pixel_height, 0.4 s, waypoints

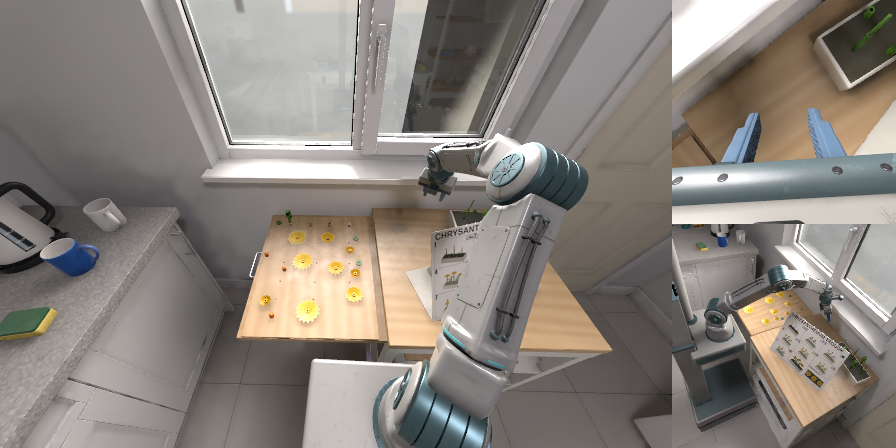R 366 567 703, 24 91 34, 83 0 -56, 48. Base. Head 3 46. Camera 768, 0 72 70, 100 0 0

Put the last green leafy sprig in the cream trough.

R390194191505478497500 B500500500
